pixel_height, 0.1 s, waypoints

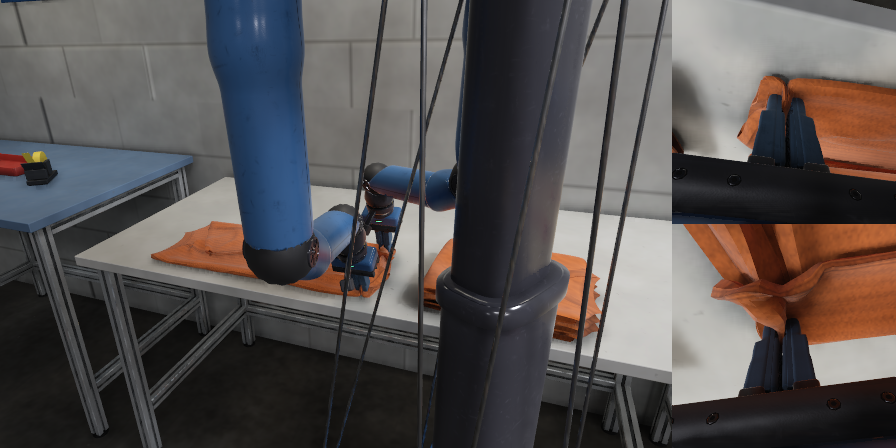R 114 573 1170, 12 95 29, -93 1 37, 7. L 42 572 972, 18 88 44, -93 1 37, 7. Base. Camera 599, -1 40 92, 100 3 0

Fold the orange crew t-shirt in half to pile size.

R382243030500500500497 L360281031500500501499 B500500500
